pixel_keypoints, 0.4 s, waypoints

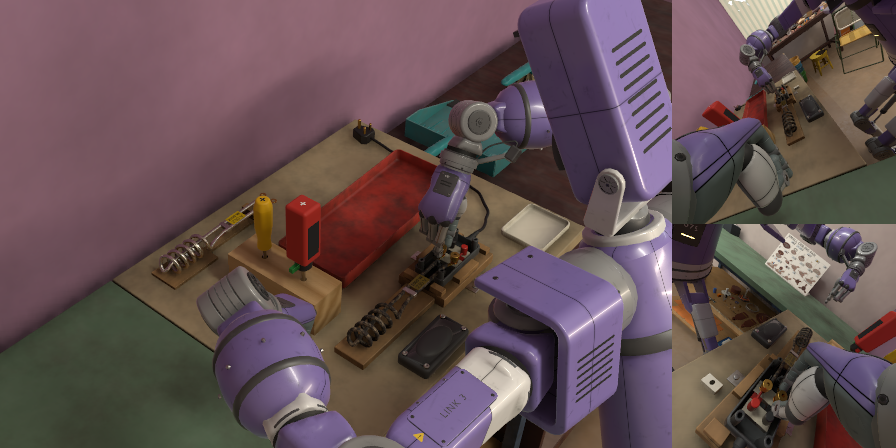R 186 37 1555, -1 77 64, -52 54 -66, 7, tips 17 33 124, 15 64 126, 7 45 63, -10 42 56. L -60 192 1242, -2 77 64, -49 55 -68, 0, tips 21 -44 80, 17 -46 124, 6 -44 75, -10 -40 66. Base. Camera 1926, 2 -77 -64

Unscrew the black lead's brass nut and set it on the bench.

R612449501613528497597533504t500499500i500501499m500500500r500500500 L456612500453710500460696500t500500499i499499501m500500501r500500501
